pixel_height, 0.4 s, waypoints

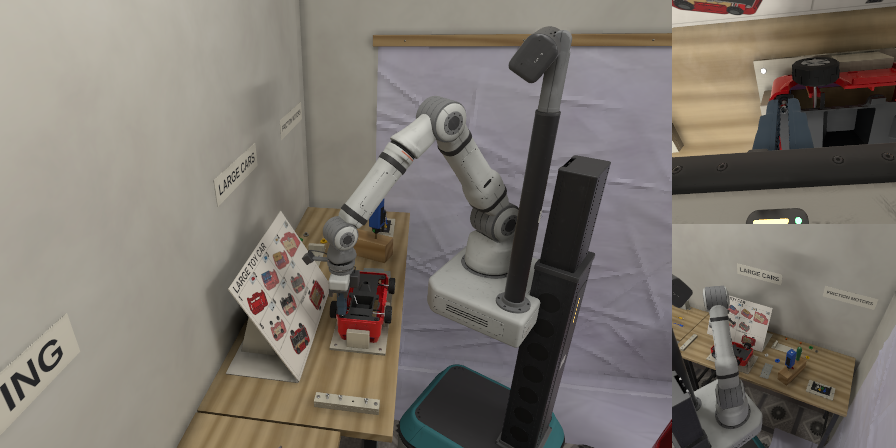R 1 756 1003, 1 100 0, 17 0 99, 8. Camera 867, -1 45 89, 100 2 0

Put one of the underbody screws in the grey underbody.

R341310103500500500497
